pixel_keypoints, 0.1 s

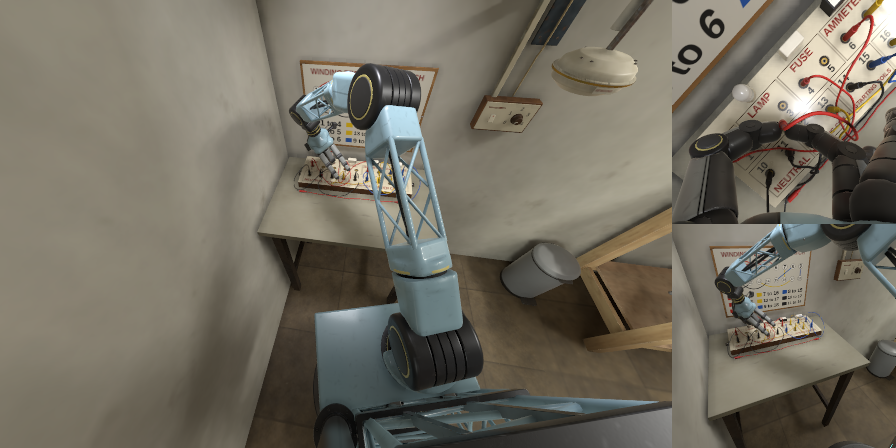R -33 -307 1072, 32 41 86, 52 68 -52, 3, tips 0 -15 158, 30 126 155, 0 11 161, -30 121 160. Base. Camera 787, 0 -59 -81

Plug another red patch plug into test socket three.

R485378512494402507495404514t500515490m500477484r500500500
